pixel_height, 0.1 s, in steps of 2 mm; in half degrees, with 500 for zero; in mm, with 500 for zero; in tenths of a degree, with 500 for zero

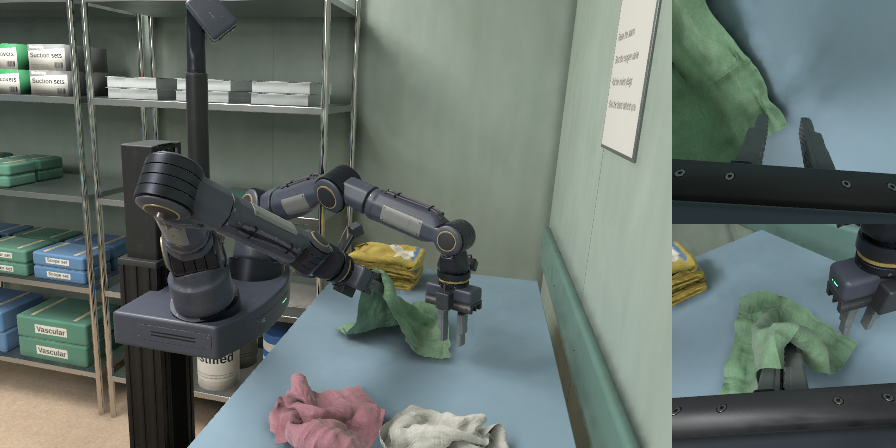R 111 428 1161, 70 50 51, 59 0 -81, 2. L 268 519 1118, 5 100 -1, 73 -5 -68, 32. Base. Camera 1409, 1 24 97, 100 -3 0

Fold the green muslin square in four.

R379287491500500500498 L445339444500491502500
